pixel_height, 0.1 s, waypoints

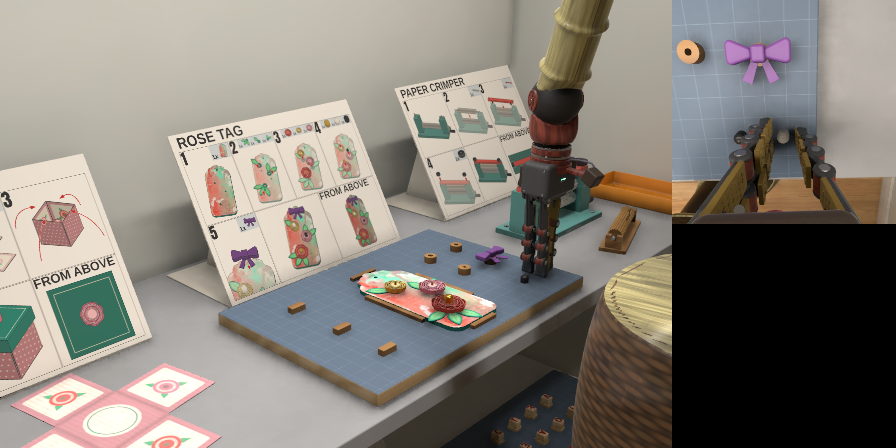R 346 537 1280, -1 100 -1, 71 1 71, 26. Camera 582, 0 34 94, 100 1 0

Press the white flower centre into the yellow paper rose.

R540261042500500500500
